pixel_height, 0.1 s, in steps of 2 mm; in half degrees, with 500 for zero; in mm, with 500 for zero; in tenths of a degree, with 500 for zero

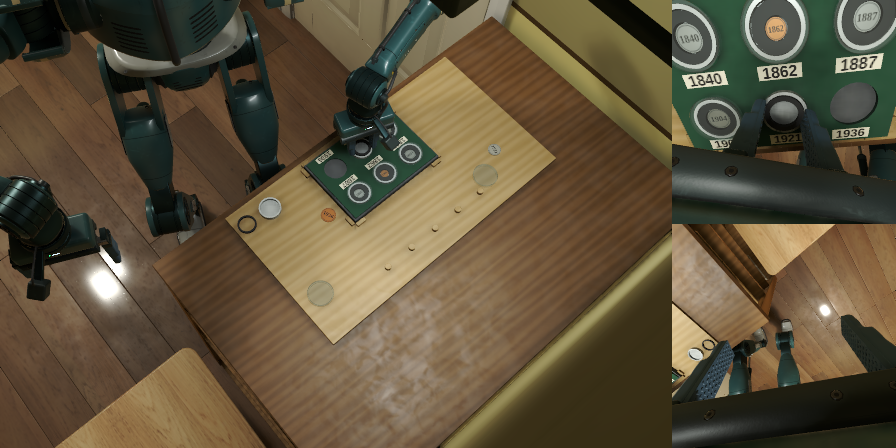R -390 1046 379, 0 100 0, -96 0 -27, 110. L 68 1296 735, 1 100 0, -93 1 -36, 37. Base. Camera 2141, 1 92 40, 100 -1 0

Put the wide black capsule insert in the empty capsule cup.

R076264547 L361144423500500500495 B500500500
